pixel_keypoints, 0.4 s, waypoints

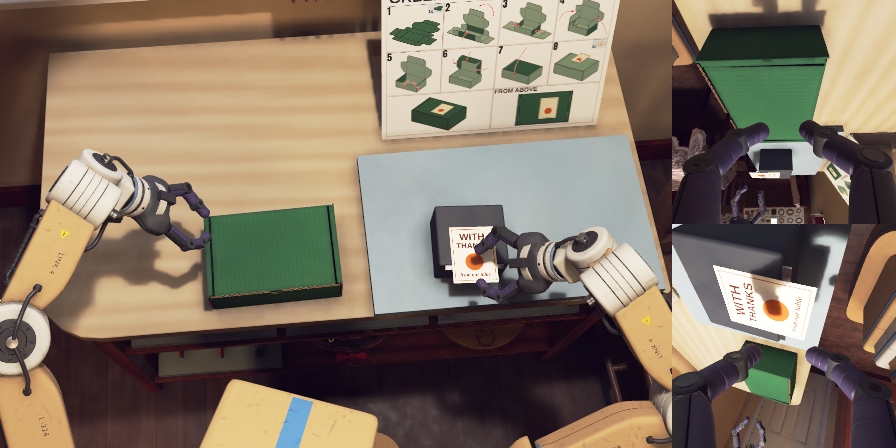R 238 69 1307, -52 9 85, 4 100 -9, 38, tips 0 -28 146, 0 27 147. L -217 0 1317, 53 26 81, -12 -92 37, 25, tips 0 22 146, 0 -21 146. Base. Camera 1389, 1 -37 -93

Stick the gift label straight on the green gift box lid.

R691572535640552532641599532t500500500i500500500 L315468500366482499368516501t500500500i500500500 B500500500
